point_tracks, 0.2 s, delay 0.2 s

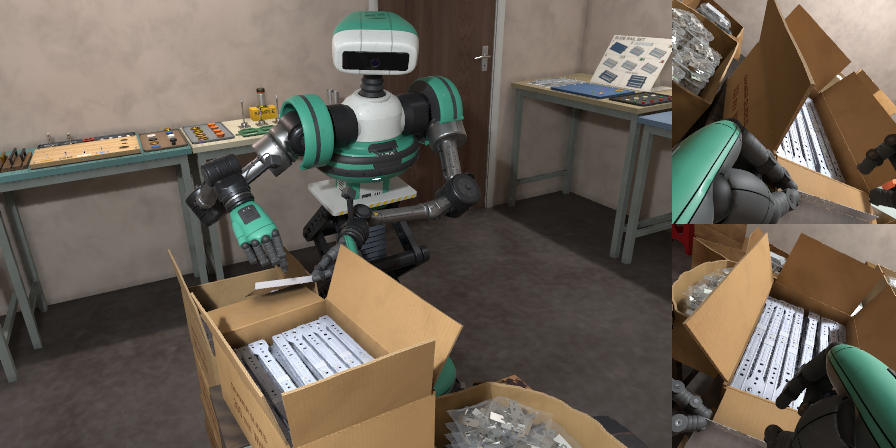R -109 79 1097, 34 84 43, 39 29 -88, 7, tips 15 32 124, 15 64 126, 6 43 74, -10 40 66, -21 39 60. L -41 110 1157, -79 46 -41, -59 -39 70, 0, tips 15 -43 124, 17 -52 126, 7 -45 63, -10 -43 56, -22 -42 51. Base. Camera 1483, -5 -92 -40
0: (255.7, 211.5, 1.046)
1: (278.1, 260.4, 1.109)
2: (282.1, 265.2, 1.086)
3: (0.015, 0.032, 0.124)
4: (0.015, 0.064, 0.126)
5: (0.006, 0.043, 0.074)
6: (-0.010, 0.040, 0.066)
7: (-0.021, 0.039, 0.060)
10: (359.9, 248.4, 1.206)
11: (312.9, 273.4, 1.164)
12: (318.3, 277.8, 1.150)
13: (0.015, -0.043, 0.124)
14: (0.017, -0.052, 0.126)
15: (0.007, -0.045, 0.063)
16: (-0.010, -0.043, 0.056)
17: (-0.022, -0.042, 0.051)
base: (0.000, 0.000, 0.000)

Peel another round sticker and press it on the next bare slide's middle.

0: (255.6, 212.3, 1.056)
1: (278.0, 259.5, 1.122)
2: (282.1, 264.5, 1.099)
3: (0.015, 0.031, 0.124)
4: (0.015, 0.062, 0.125)
5: (0.006, 0.044, 0.074)
7: (-0.021, 0.040, 0.059)
10: (359.9, 248.4, 1.206)
11: (313.0, 273.6, 1.164)
12: (318.4, 278.0, 1.150)
13: (0.018, -0.067, 0.113)
14: (0.022, -0.026, 0.113)
16: (-0.011, -0.042, 0.056)
17: (-0.021, -0.042, 0.051)
